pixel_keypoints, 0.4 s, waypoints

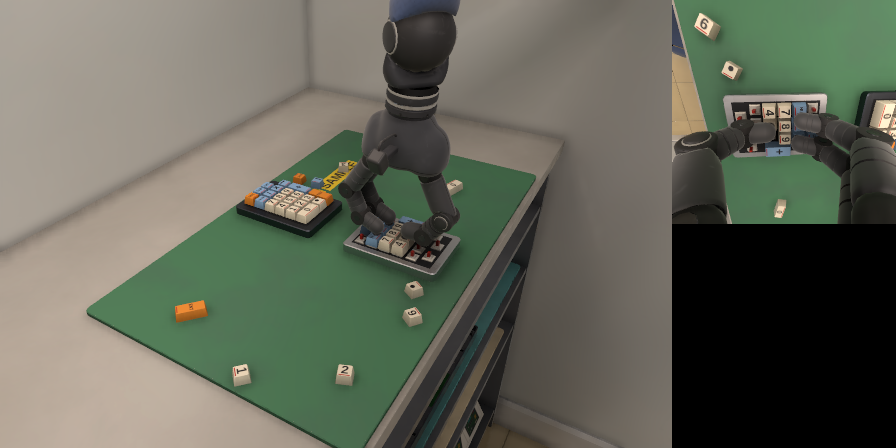R 80 11 749, -4 81 58, -81 -37 45, 19, tips 0 -21 156, 15 21 160, -15 20 160. Base. Camera 458, -1 -83 -55

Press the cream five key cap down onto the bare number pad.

R565385469575515468544503466t500498504i500500500m500500500 B500500500
